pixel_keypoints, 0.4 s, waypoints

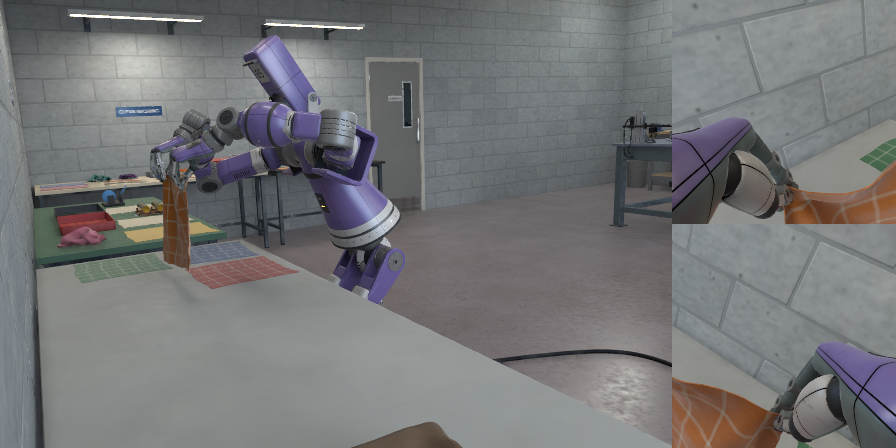R -528 -144 1689, -1 100 -9, -79 -6 -61, 0, tips 14 45 123, 22 51 126, 3 49 126, -13 47 122. L -422 -114 1499, -27 87 42, 92 10 38, 0, tips 14 -48 122, 22 -53 127, 3 -45 124, -13 -47 122. Base. Camera 1257, -5 -98 -18

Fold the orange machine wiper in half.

R328372500332430502326430502t506532482i497477489m502488493 L351377497350438498343437498t506472484i497525488m503509495 B500500500
